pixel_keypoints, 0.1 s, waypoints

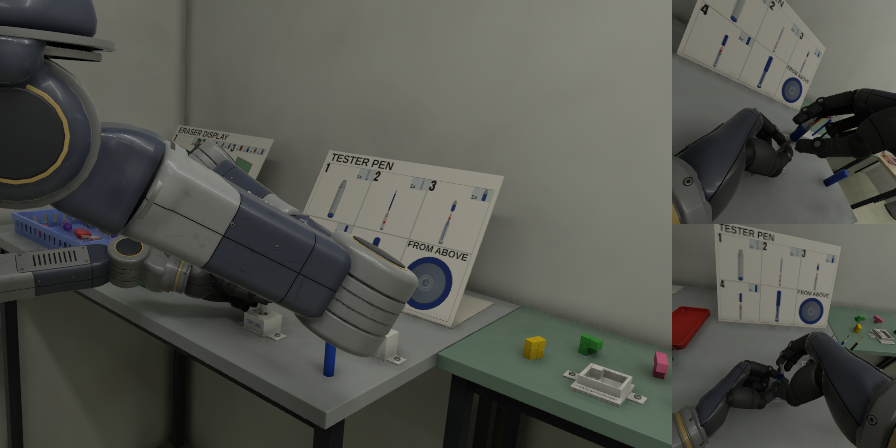R -122 69 927, -24 75 61, 86 -12 49, 24, tips 15 27 124, 24 66 125, 6 66 125, -10 40 66, -21 39 60. L -114 122 938, 77 43 -47, -57 14 -81, 0, tips 17 -42 121, 18 -49 123, 6 -45 63, -10 -43 56, -22 -42 51. Base. Camera 1248, 8 -97 -22

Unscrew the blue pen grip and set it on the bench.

R428464520409566502437559502t500499499i500501500m500499500r500500499l501500499 L376558508421610510429605510t503472485i506529481m500500500r500500500l501500500 B500500499
